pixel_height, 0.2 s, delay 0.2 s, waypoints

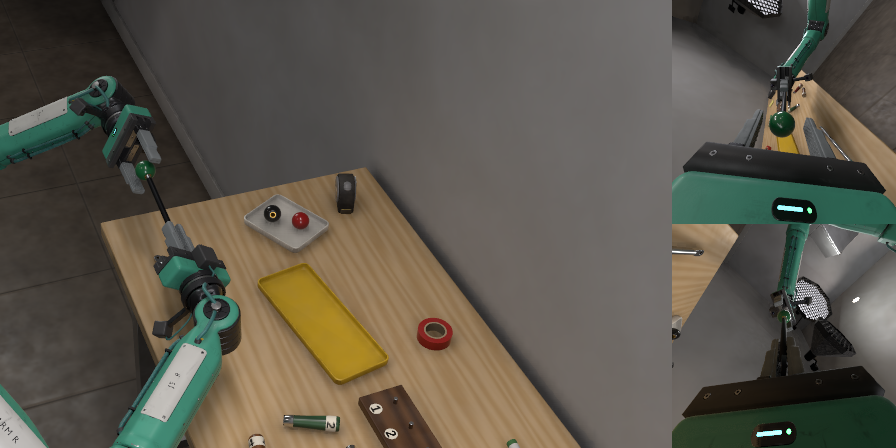R -177 1067 1237, -43 -10 90, -71 -58 -40, 9. L -243 1054 1374, 44 9 -89, -42 90 -11, 60. Camera 1265, 5 64 77, 100 -8 0

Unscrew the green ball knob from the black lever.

R173231198465492573491 L144171211536507428500
